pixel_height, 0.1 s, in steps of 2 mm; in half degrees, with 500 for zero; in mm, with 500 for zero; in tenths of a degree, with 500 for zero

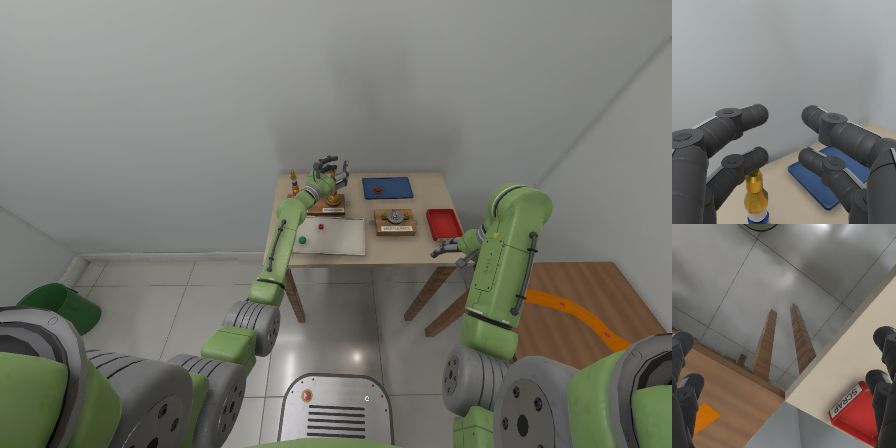R 328 596 294, -1 100 0, -60 0 80, 126, tips 18 -74 147, 18 74 147, -18 74 147, -18 -74 147. L 11 548 651, 53 5 84, 84 3 -54, 24, tips 18 20 147, 18 -19 147, -18 -20 146, -18 20 147. Base. Camera 1531, 0 80 60, 100 0 0

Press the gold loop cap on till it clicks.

R460269467500500500500 L339172476494500499501t500500500i500500500m500499501r500500501 B500500500
